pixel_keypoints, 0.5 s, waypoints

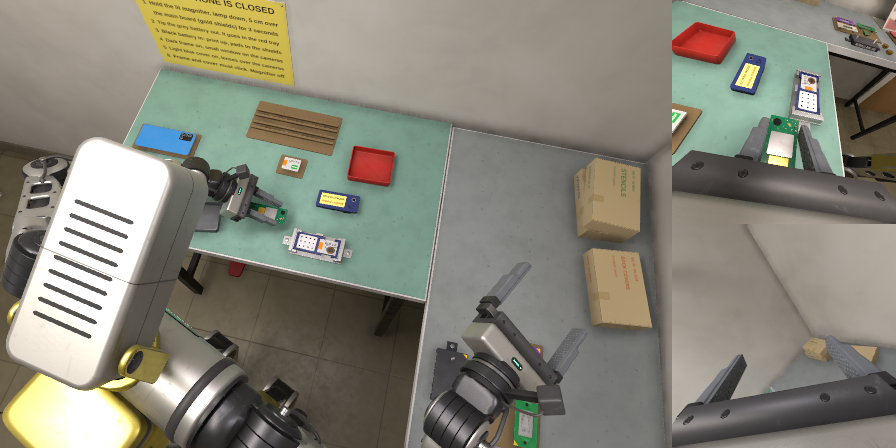R 287 108 594, 70 -63 35, 65 76 6, 110. L -153 -28 1079, 78 40 48, -22 89 -39, 41. Base. Camera 1038, 1 -40 -92

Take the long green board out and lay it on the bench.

R660715501680564501739671501 L393459540431507537439470539 B500500500
